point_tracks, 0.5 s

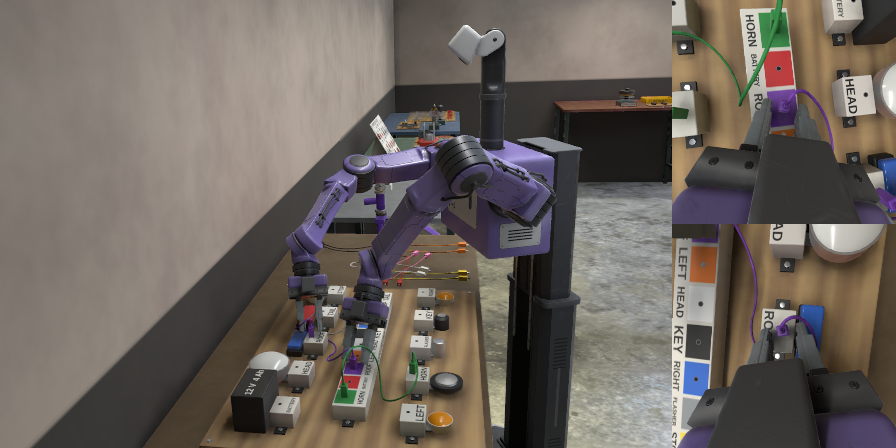R -61 248 1537, 8 96 -26, -100 7 -6, 32. L 42 288 1384, -22 94 -27, -90 -9 43, 32. Base. Camera 749, -4 -96 -29
0: (306.2, 276.9, 1.568)
1: (320.4, 325.0, 1.539)
2: (298.9, 326.7, 1.535)
10: (365.8, 301.8, 1.416)
11: (343.6, 353.4, 1.395)
12: (365.5, 357.5, 1.373)
base: (0.000, 0.000, 0.000)

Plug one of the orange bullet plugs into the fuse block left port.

0: (305.4, 256.1, 1.564)
1: (319.0, 304.0, 1.532)
2: (297.3, 305.1, 1.526)
10: (372.5, 266.2, 1.397)
11: (344.0, 314.8, 1.383)
12: (365.4, 321.6, 1.361)
